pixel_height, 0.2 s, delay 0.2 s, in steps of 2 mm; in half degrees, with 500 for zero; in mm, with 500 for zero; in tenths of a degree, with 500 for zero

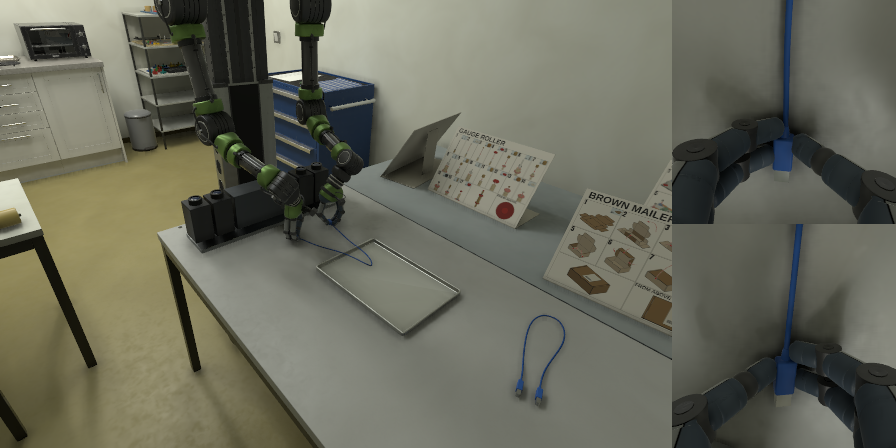R -122 743 1159, 1 100 3, -32 3 -95, 8, tips 0 -13 144, 12 12 146, -12 13 146. L 0 744 1263, 0 100 0, -90 0 -43, 7, tips 0 13 144, 12 -9 146, -12 -13 145. Base. Camera 1479, 1 51 86, 100 -3 0

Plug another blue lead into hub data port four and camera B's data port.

R294227382498498500492t500512495i500489496m500489496 L330213381500503499493t500486494i500511495m500511496 B500500500
